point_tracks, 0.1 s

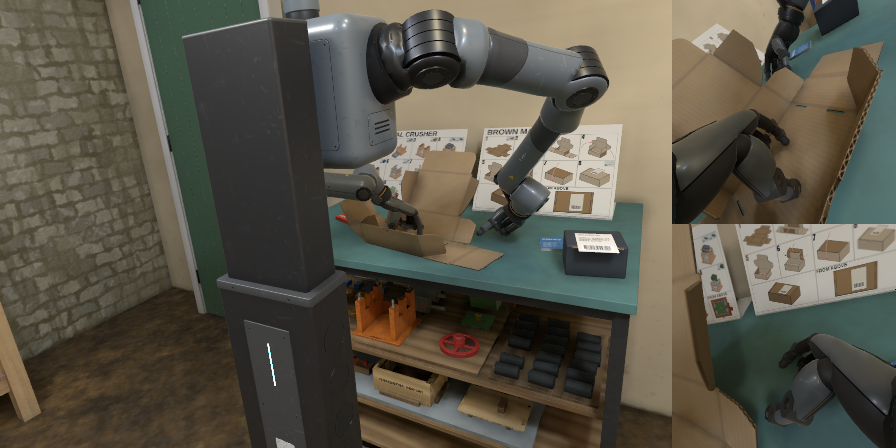R 441 17 1301, -54 57 62, 70 -9 71, 37, tips 16 10 124, 27 83 125, 6 44 75, -13 40 66. L 208 41 1331, 11 95 30, -97 16 -16, 33, tips 15 -13 123, 27 -80 125, 6 -44 73, -13 -40 65. Base. Camera 482, -10 -95 -30
0: (519.6, 204.5, 1.227)
1: (482.0, 229.9, 1.281)
2: (491.1, 227.9, 1.321)
3: (0.016, 0.010, 0.124)
4: (0.027, 0.083, 0.125)
5: (0.006, 0.044, 0.075)
6: (-0.013, 0.040, 0.066)
10: (402.4, 197.8, 1.294)
11: (396.5, 238.1, 1.327)
12: (413.3, 235.1, 1.335)
13: (0.015, -0.013, 0.123)
14: (0.027, -0.080, 0.125)
15: (0.006, -0.044, 0.073)
16: (-0.013, -0.040, 0.065)
base: (0.000, 0.000, 0.000)

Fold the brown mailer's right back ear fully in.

0: (519.7, 204.8, 1.227)
1: (482.1, 230.3, 1.281)
2: (491.2, 228.3, 1.321)
4: (0.027, 0.084, 0.125)
10: (402.2, 202.3, 1.297)
11: (395.4, 242.5, 1.328)
12: (412.3, 239.8, 1.338)
13: (0.017, -0.013, 0.124)
14: (0.026, -0.080, 0.125)
